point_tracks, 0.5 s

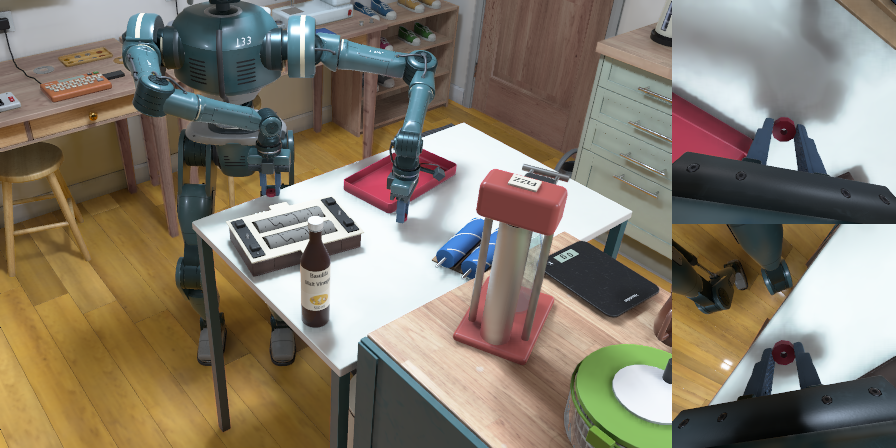R -180 -93 1990, -1 82 57, 100 4 -4, 27. L 176 -25 1902, -2 82 57, -34 53 -78, 28. Base. Camera 1099, 2 -82 -57
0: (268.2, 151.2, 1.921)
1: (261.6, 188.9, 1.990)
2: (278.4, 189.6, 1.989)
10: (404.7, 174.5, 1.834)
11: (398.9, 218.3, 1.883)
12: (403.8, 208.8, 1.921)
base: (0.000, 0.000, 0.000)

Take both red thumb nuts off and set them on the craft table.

0: (267.9, 158.1, 1.931)
1: (266.3, 195.3, 2.001)
2: (273.4, 195.6, 2.000)
10: (404.2, 180.9, 1.846)
11: (399.9, 221.5, 1.906)
12: (401.9, 217.5, 1.922)
